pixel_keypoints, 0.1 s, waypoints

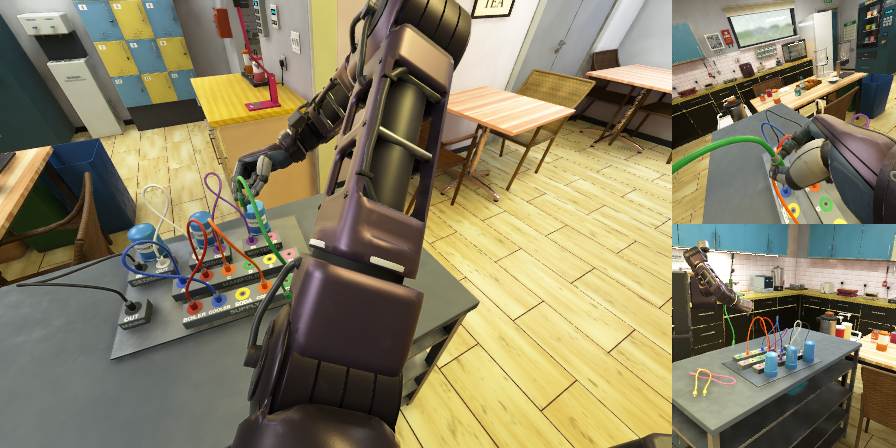R -169 -50 491, -27 95 -17, -94 -22 26, 3, tips 13 29 105, 14 51 105, 6 38 53, -9 36 47, -18 35 42. Base. Head -86 41. Camera 590, 0 -75 -66

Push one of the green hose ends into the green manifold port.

R430371499412459499405456497t503513496i501489496m500500500r500499501l501499501 B418452473 E503500
